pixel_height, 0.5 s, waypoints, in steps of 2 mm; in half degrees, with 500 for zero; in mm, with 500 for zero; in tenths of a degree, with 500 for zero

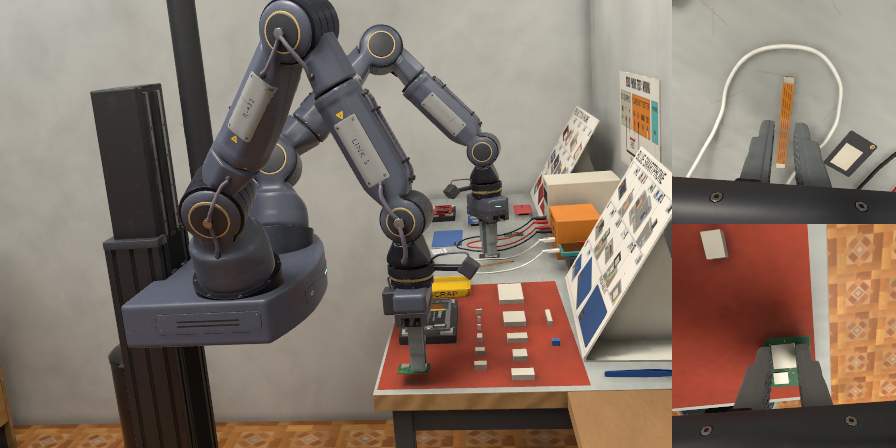R 79 470 1120, 0 100 0, -19 0 -98, 20. L 297 466 1696, 0 100 0, -28 0 96, 16. Base. Camera 1286, -2 22 98, 100 10 0

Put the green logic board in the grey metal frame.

R417343419500500500498 L488248409 B500500500
